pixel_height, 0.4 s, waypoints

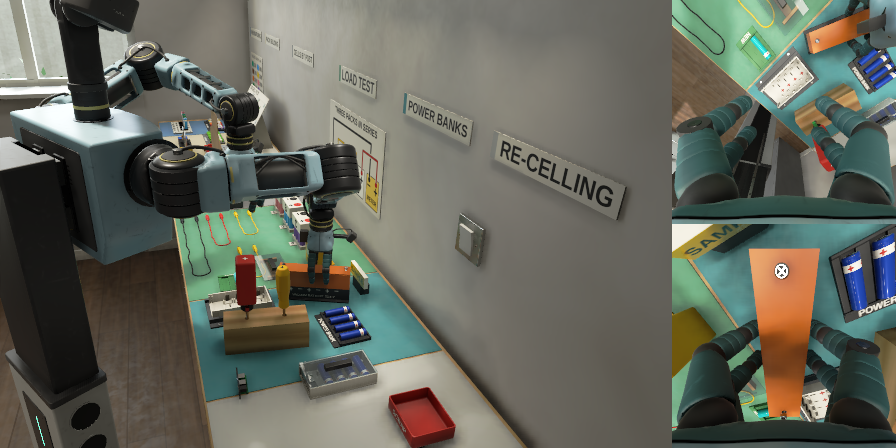R -23 691 1177, 0 100 0, -7 0 -100, 39, tips 19 -27 131, 19 28 131, -19 28 131, -19 -28 131. L -212 477 1142, -2 100 1, 91 2 -41, 62, tips 19 39 131, 19 -39 131, -19 -39 131, -19 39 131. Base. Camera 762, 1 42 91, 100 -3 0

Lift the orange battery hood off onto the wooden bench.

R319272071500500500483t500512497i500481495m500481495r500519495 L241200286500500500501t500500500i500500500m500500500r500500500 B500500500
